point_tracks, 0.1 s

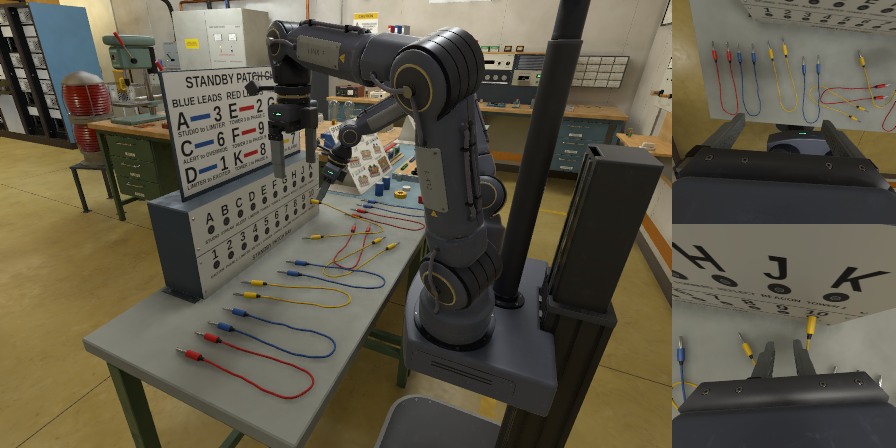R -47 -94 1199, -40 79 47, 21 -42 88, 26. L -81 -123 752, 0 90 43, 44 -38 81, 110. Base. Camera 544, 1 -90 -43
0: (335.3, 162.3, 1.143)
1: (318.8, 196.6, 1.179)
2: (322.3, 191.7, 1.220)
10: (292.6, 101.7, 0.701)
11: (310.8, 155.6, 0.805)
12: (277.3, 171.5, 0.699)
base: (0.000, 0.000, 0.000)

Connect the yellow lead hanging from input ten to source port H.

0: (331.9, 167.5, 1.122)
1: (318.0, 204.0, 1.151)
2: (319.3, 198.5, 1.193)
10: (292.6, 101.7, 0.701)
11: (310.7, 155.6, 0.805)
12: (277.3, 171.5, 0.699)
